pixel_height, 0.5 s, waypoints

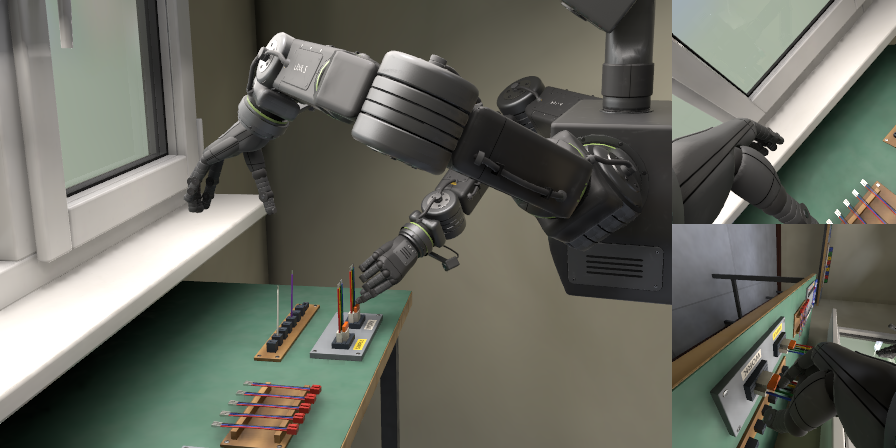R 33 490 1439, -75 64 16, -22 -1 -98, 16, tips 13 19 104, 13 59 106, 6 36 62, -9 34 55, -18 33 50. L -138 253 1119, 0 100 0, 92 0 -39, 81, tips 13 10 103, 18 -89 104, 3 -90 105, -11 -90 102, -24 -88 86. Base. Camera 546, -1 24 97, 100 3 0

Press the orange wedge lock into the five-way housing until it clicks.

R363287067501500500500t500500500i499500500m500500500r500500500l501500499 L236203293500500500500 B500500500
